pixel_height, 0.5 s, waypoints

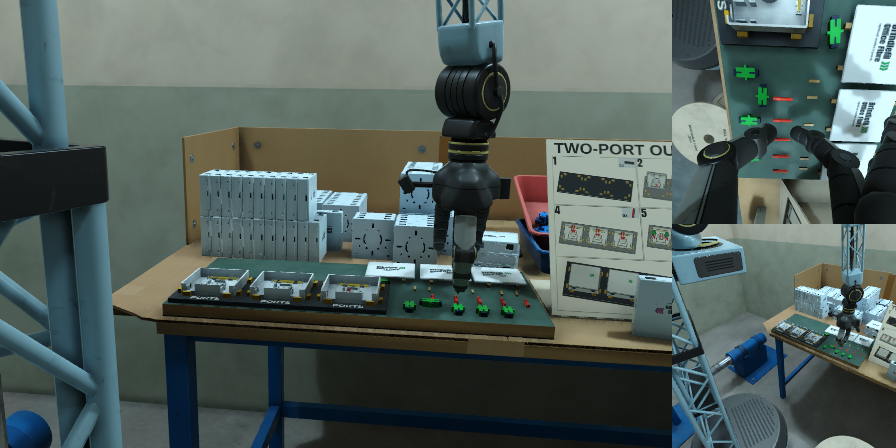R 198 273 908, -1 100 0, 14 0 99, 17, tips 0 -22 176, 30 125 157, 0 19 178, -30 125 156. Base. Camera 339, 0 21 98, 100 -1 0

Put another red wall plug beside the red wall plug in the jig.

R459283047500498500501t500500500i500501500m500500500 B500500500
